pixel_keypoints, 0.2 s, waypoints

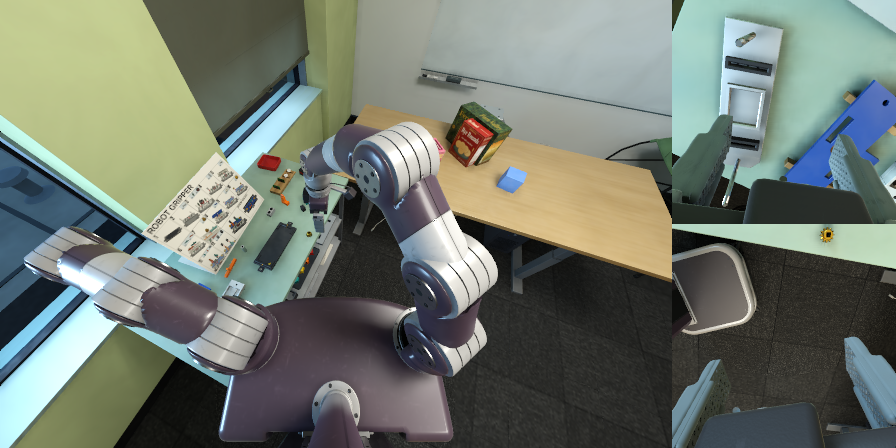R -46 -28 717, 0 54 84, 5 -84 54, 94. L -648 221 801, 1 54 84, 100 0 -1, 80. Base. Head 0 58. Camera 907, 0 -53 -85

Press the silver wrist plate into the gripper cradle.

R482448500483508500486465500 L284580515324597514296597513 B500500500
